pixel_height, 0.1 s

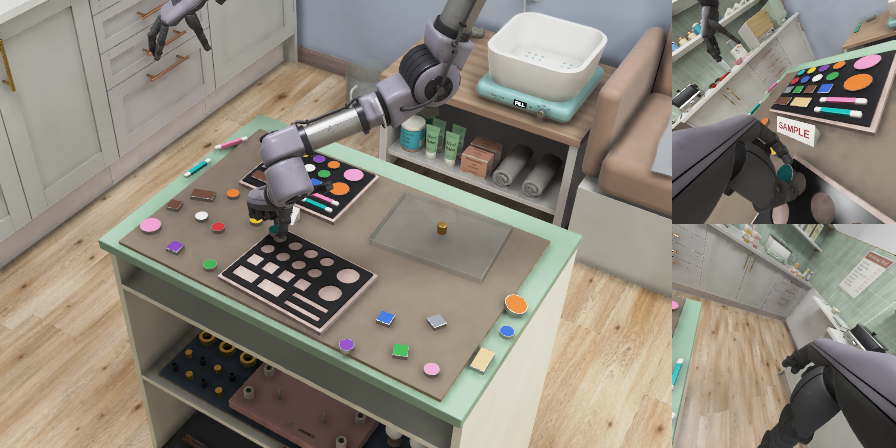R -353 1012 1795, 0 100 0, -96 0 -29, 96, tips 15 -12 123, 26 105 124, 5 106 125, -16 106 122, -40 102 103. L -115 1177 1359, 0 100 0, 46 0 -89, 10, tips 15 -29 124, 22 -63 125, 5 -44 67, -12 -41 59, -27 -39 54. Base. Camera 1222, 0 65 76, 100 0 0

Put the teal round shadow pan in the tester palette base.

L277227047500500500490t501495499i500504499m500500499r500500500l500500499 B500500500
